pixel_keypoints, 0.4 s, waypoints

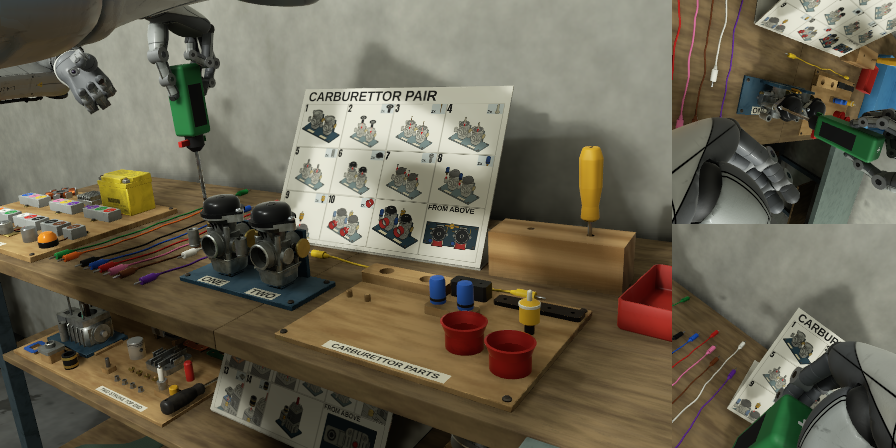R -229 -209 995, 9 95 30, 61 -29 74, 35, tips 14 22 134, 27 73 135, 9 74 134, -11 47 60. L -409 -249 1067, 26 9 -96, -54 -81 -22, 22, tips 15 -31 134, 25 -69 136, 6 -70 135, -11 -70 131. Base. Camera 1204, -8 -95 -30

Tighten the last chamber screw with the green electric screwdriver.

R341181501342305507363299496t504548480i496475491m497478491r500500500 L261288500245256500263293501t500500500i500500500m500500500r500500500 B500500500
